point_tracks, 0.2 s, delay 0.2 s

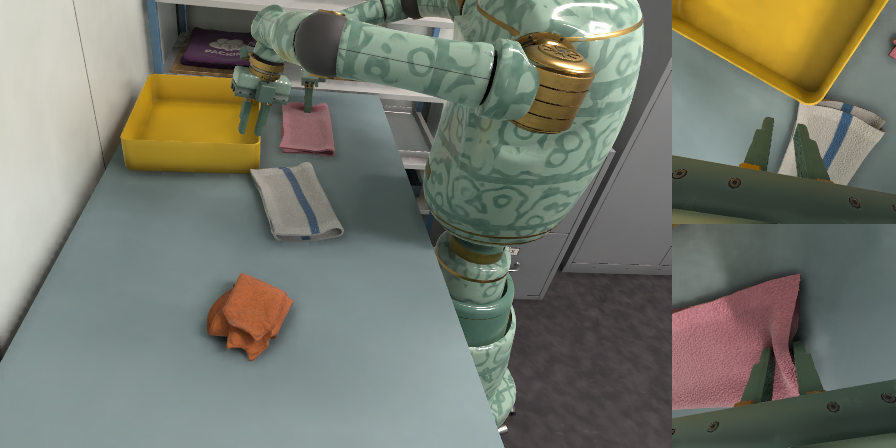R -83 -341 1470, -10 87 48, -5 -49 87, 22. L -182 -204 1076, -32 81 50, 88 6 47, 24. Base. Camera 1431, 11 -79 -60
0: (309.8, 63.7, 1.412)
1: (306.7, 108.0, 1.452)
2: (306.6, 103.8, 1.489)
10: (263.2, 73.5, 1.017)
11: (259.4, 128.8, 1.087)
12: (239.3, 125.8, 1.066)
base: (0.000, 0.000, 0.000)

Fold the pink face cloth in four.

0: (309.9, 65.1, 1.414)
1: (306.8, 109.0, 1.452)
2: (306.7, 106.8, 1.477)
10: (262.9, 73.6, 1.017)
11: (259.1, 128.9, 1.087)
12: (239.1, 125.9, 1.066)
